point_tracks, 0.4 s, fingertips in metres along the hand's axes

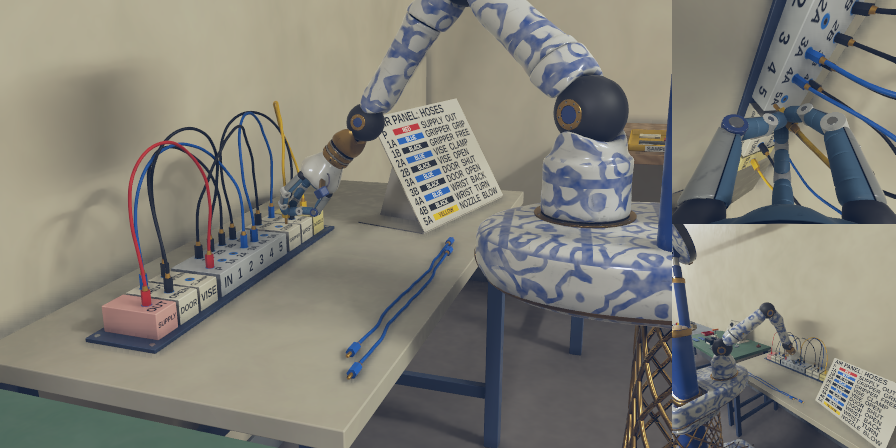R -96 -30 1607, -61 67 42, -67 -72 16, 2, tips 0 -5 141, 11 2 144, -12 3 144. Base. Camera 530, -3 -96 -27
0: (323.9, 168.3, 1.556)
1: (292.6, 212.4, 1.605)
2: (285.4, 204.7, 1.608)
3 thumb: (0.000, -0.005, 0.141)
4 index: (0.011, 0.002, 0.144)
5 middle: (-0.012, 0.003, 0.144)
base: (0.000, 0.000, 0.000)

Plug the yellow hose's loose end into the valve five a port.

0: (308.5, 176.8, 1.584)
1: (277.8, 218.1, 1.638)
2: (269.5, 208.9, 1.640)
3 thumb: (0.000, 0.007, 0.134)
4 index: (-0.012, -0.007, 0.127)
5 middle: (0.011, -0.006, 0.128)
